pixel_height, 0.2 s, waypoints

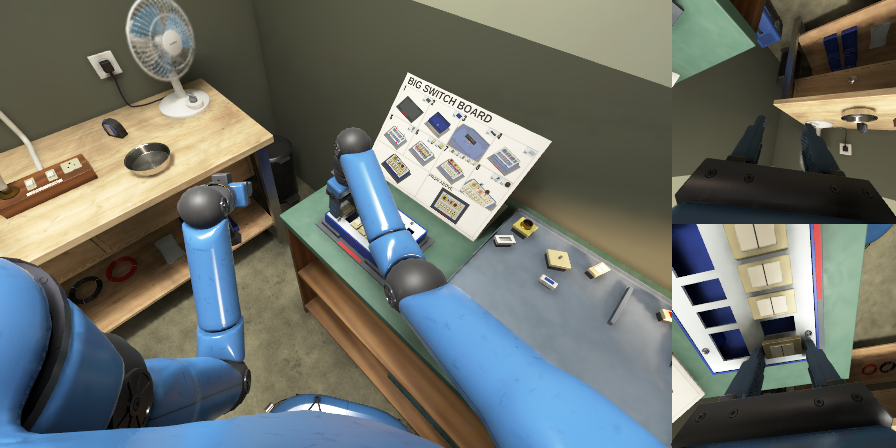R 21 636 533, -7 99 8, -74 1 -67, 56. L -242 535 502, -7 62 78, -100 0 -9, 50. Base. Camera 702, 0 80 60, 100 0 0

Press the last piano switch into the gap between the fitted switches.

R342205066499501500500 L235188167500500500500 B500500500
